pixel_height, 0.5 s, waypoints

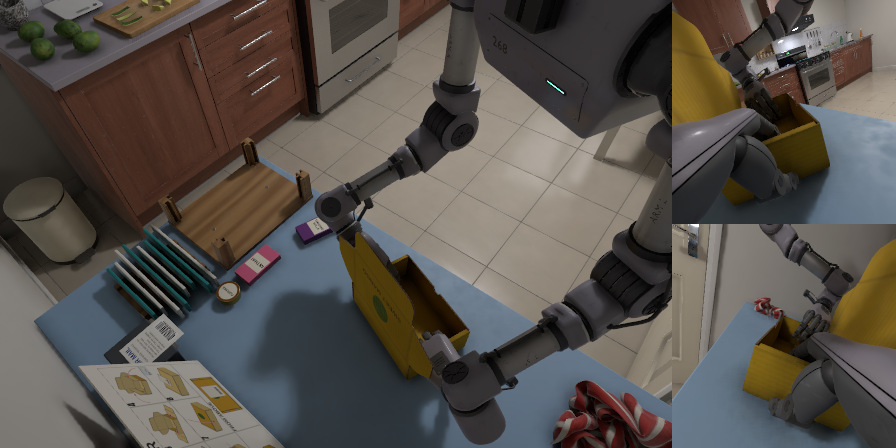R 74 936 589, 39 91 -10, 42 -28 -87, 25, tips 16 27 124, 22 67 124, 5 66 124, -13 67 122, -35 82 109. L 172 929 393, 14 91 39, 51 27 -82, 22, tips 15 -28 124, 22 -66 125, 5 -65 124, -12 -65 122, -33 -72 109. Base. Camera 963, -5 78 63, 100 6 0

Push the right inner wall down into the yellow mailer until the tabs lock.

R389266068501501499530t499485501i501515501m500516501r499515500l497514497 L445344074500500500532t500516501i502483501m500483501r498483500l497485500
